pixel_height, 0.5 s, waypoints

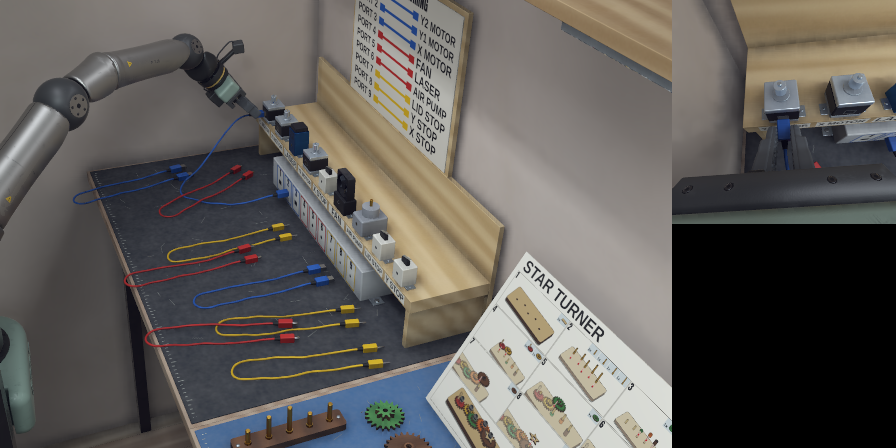R -153 881 1856, 63 73 27, 40 0 -92, 15. Camera 1025, 2 54 84, 100 -4 0

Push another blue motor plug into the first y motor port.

R256109142501499499485
